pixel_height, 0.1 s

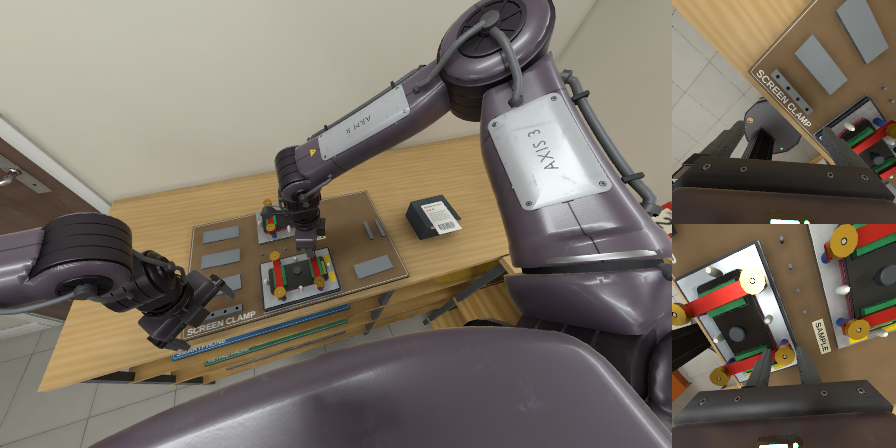R -69 542 316, 1 100 0, 0 0 100, 34. L -273 504 120, 0 100 0, 52 0 85, 110. Base. Camera 623, 0 81 59, 100 0 0

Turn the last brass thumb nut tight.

R310246081500457500466 L207317118 B500500500
